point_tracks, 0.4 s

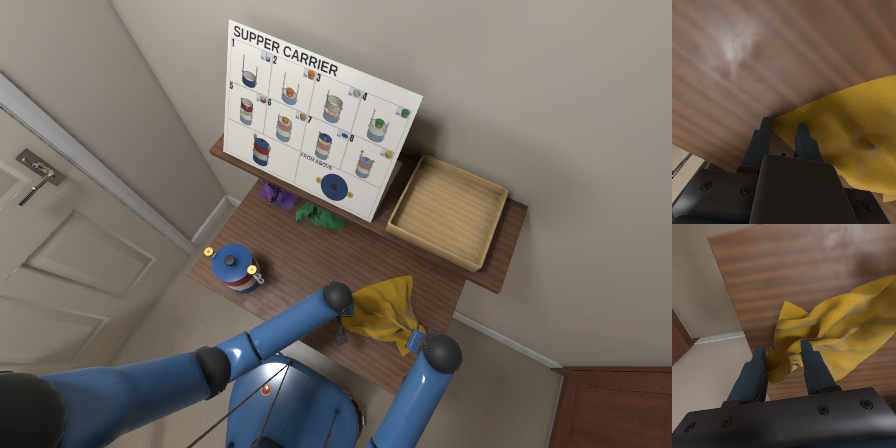R 224 324 873, 5 28 96, -89 -43 17, 41. L -3 267 994, -2 40 92, 100 3 1, 31. Base. Camera 1037, 2 -40 -92
0: (429.3, 348.0, 0.758)
1: (429.7, 349.9, 0.868)
2: (408.4, 338.6, 0.878)
10: (335.1, 304.0, 0.884)
11: (342.6, 311.1, 0.995)
12: (325.7, 310.7, 0.994)
base: (0.000, 0.000, 0.000)

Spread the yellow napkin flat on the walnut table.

0: (429.4, 348.0, 0.758)
1: (429.7, 349.9, 0.868)
2: (408.4, 338.6, 0.878)
10: (335.1, 304.3, 0.887)
11: (342.1, 311.4, 0.997)
12: (326.2, 311.0, 0.997)
